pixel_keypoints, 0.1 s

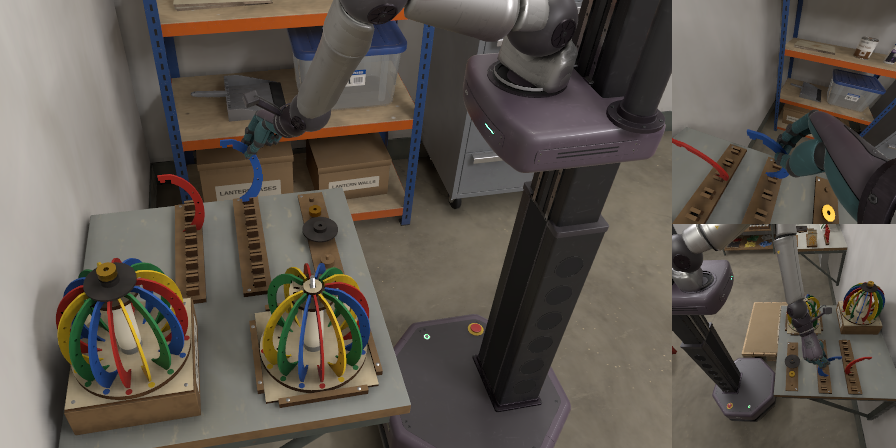R -186 -156 1356, -52 66 55, -17 -71 69, 0, tips 15 40 124, 24 54 125, 7 54 125, -10 38 59, -21 41 55. Base. Camera 991, 1 -74 -67

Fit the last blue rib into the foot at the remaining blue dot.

R437333478413408473410399472t501512496i498494497m499494497r500500500l501500500
